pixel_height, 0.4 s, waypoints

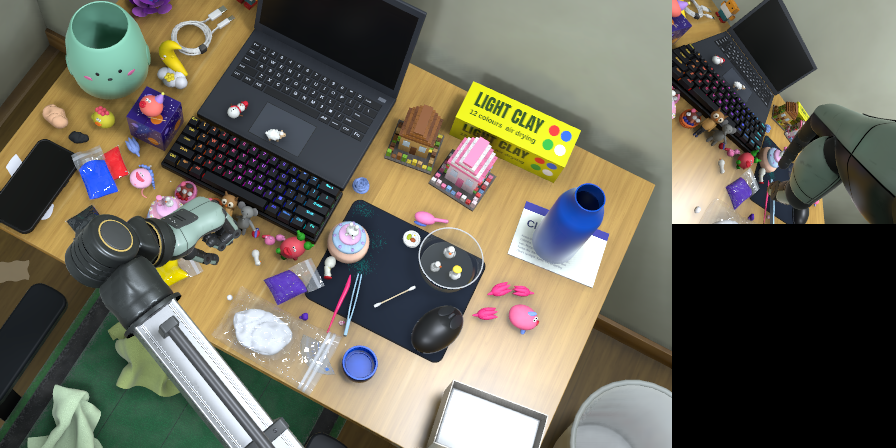R -70 1293 494, 42 90 -12, 54 -14 83, 8, tips 15 30 124, 15 63 126, 6 44 74, -10 40 66. Camera 1470, 7 92 38, 100 -8 0

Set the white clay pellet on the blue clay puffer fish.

R194252146471492483501i500500500m500500500r500500500
